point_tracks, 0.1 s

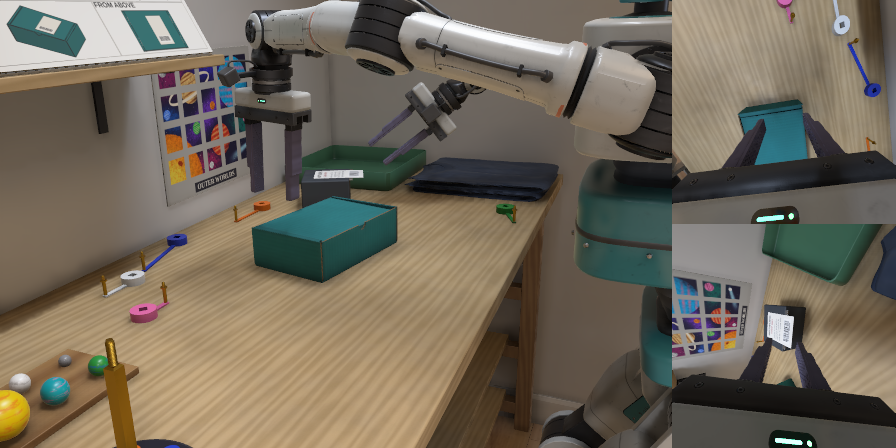R 103 -169 1444, -77 59 24, 63 76 14, 44. L -105 -61 1076, 0 94 34, -80 -21 56, 70. Base. Camera 1216, -4 -95 -31
0: (422.1, 116.6, 1.415)
1: (371.4, 138.7, 1.440)
2: (388.6, 160.4, 1.449)
10: (271.6, 117.4, 1.036)
11: (254.6, 183.0, 1.102)
12: (293.6, 192.0, 1.051)
base: (0.000, 0.000, 0.000)

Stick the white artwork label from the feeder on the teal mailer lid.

0: (417.0, 124.6, 1.429)
1: (366.5, 145.6, 1.450)
2: (383.2, 167.1, 1.464)
10: (271.3, 117.9, 1.037)
11: (254.1, 183.3, 1.102)
12: (293.3, 192.5, 1.052)
